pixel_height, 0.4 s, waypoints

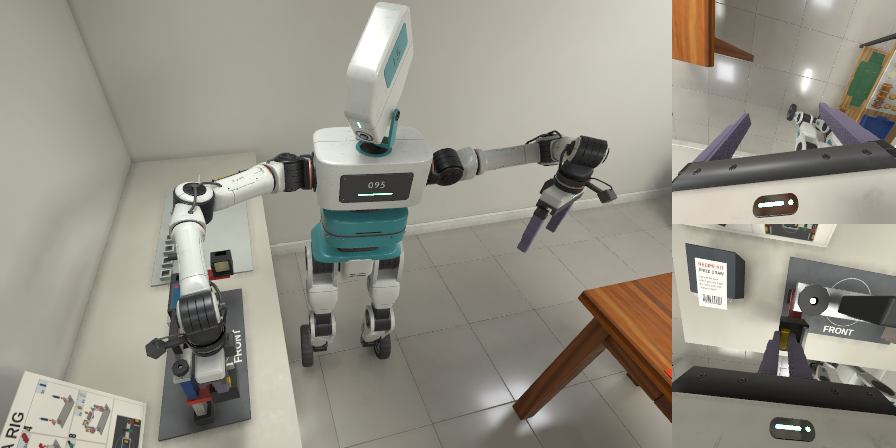R -212 775 343, -2 100 0, -26 0 97, 15. L 570 640 689, 0 100 0, -81 0 -58, 128. Base. Camera 989, 3 67 74, 100 -4 0

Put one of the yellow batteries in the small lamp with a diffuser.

R221380215500500500512 L537235348 B500500500
